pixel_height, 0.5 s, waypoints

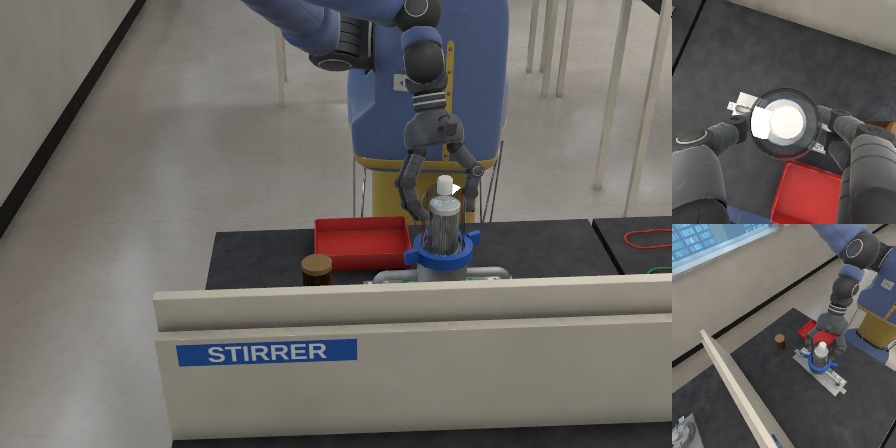R 178 756 1301, 12 90 -42, -96 0 -28, 73, tips 0 -48 176, 15 46 178, -15 47 178. Base. Camera 958, -1 52 85, 100 3 0

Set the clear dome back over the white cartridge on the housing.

R442204202500500500523t500489500i500511500m500511500 B500500500
